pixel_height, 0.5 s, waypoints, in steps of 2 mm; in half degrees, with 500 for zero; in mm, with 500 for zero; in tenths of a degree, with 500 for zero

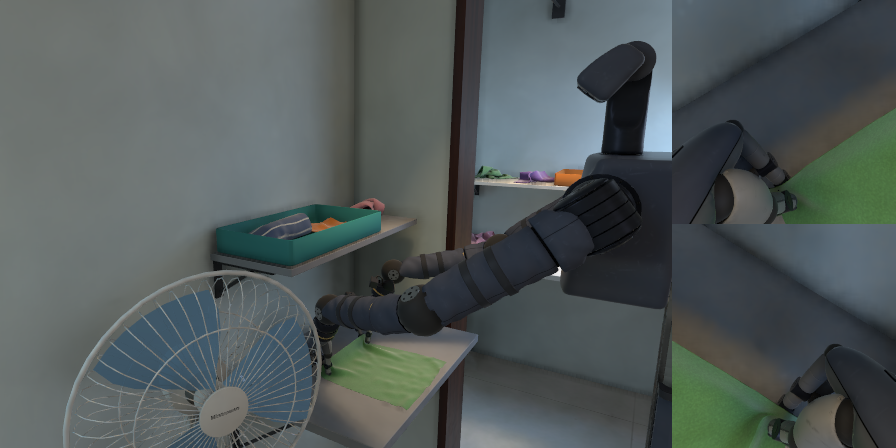R 82 638 1359, 6 95 -31, -86 20 46, 0, tips 14 38 125, 17 51 126, 6 45 63, -10 43 56, -22 42 51. L -27 639 1178, 31 95 8, 77 -20 -60, 0, tips 11 -42 125, 17 -51 126, 6 -45 63, -10 -43 56, -22 -42 51. Base. Camera 1419, 0 21 98, 100 0 0

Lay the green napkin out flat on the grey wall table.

R363338389499500500500t503515495i503487495m500500501r500500500l501499500 L325368389500500500500t505485495i502515494m500500500r500501500l500500500 B500500500
